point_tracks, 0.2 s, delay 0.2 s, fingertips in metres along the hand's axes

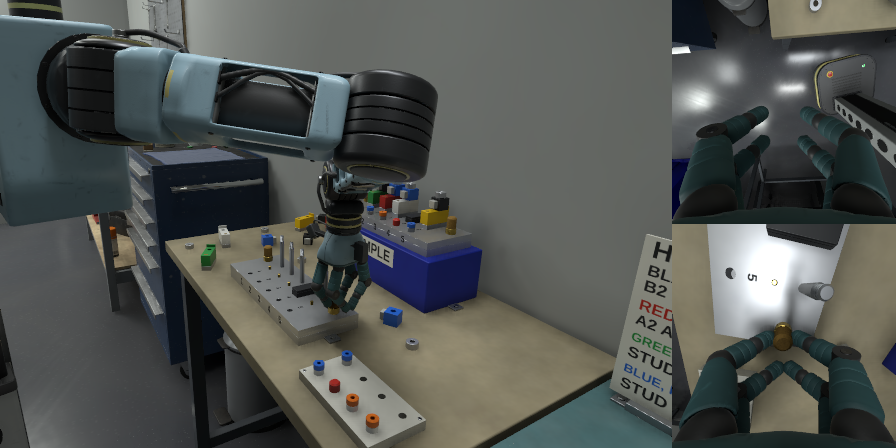R 9 138 817, -3 95 30, 73 -19 66, 14, tips 19 -16 130, 19 14 131, -19 7 128, -19 -7 128. L -555 -104 1143, -3 95 30, 46 28 -84, 32, tips 19 24 131, 19 -24 131, -19 -24 131, -19 24 131. Base. Camera 1288, 2 -95 -30
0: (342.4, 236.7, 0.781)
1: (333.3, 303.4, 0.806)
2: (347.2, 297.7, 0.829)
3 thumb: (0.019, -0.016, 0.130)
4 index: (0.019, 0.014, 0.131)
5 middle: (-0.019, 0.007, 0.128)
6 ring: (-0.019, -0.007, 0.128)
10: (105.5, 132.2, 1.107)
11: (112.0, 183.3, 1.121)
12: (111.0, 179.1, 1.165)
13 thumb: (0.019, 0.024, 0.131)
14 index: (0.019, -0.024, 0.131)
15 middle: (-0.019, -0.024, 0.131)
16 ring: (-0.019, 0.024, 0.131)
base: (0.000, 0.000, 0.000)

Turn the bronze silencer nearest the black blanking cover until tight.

0: (331.3, 237.3, 0.777)
1: (324.5, 300.4, 0.816)
2: (335.1, 302.4, 0.810)
3 thumb: (0.019, -0.006, 0.127)
4 index: (0.019, 0.000, 0.125)
5 middle: (-0.019, 0.001, 0.125)
6 ring: (-0.019, -0.001, 0.125)
10: (105.4, 132.2, 1.107)
11: (111.9, 183.3, 1.121)
12: (110.9, 179.1, 1.165)
14 index: (0.019, -0.023, 0.131)
